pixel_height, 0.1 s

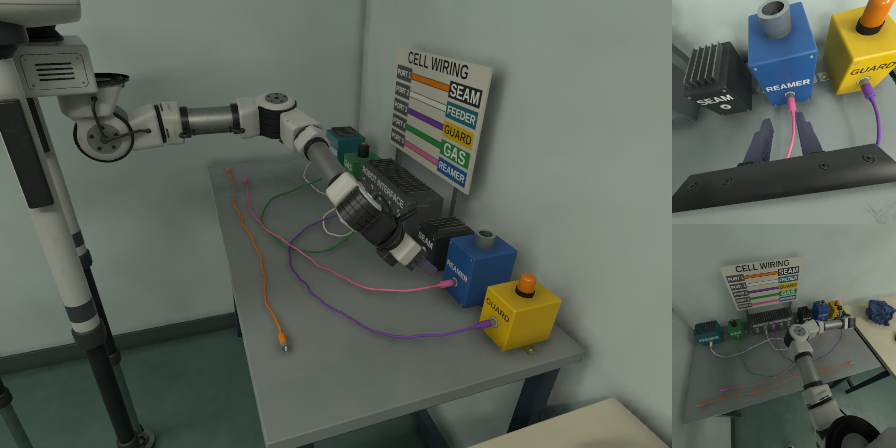R 201 488 733, 67 69 26, 37 0 -93, 32. Base. Camera 583, 1 48 88, 100 -3 0

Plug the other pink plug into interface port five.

R402251101501488501500 B500500500
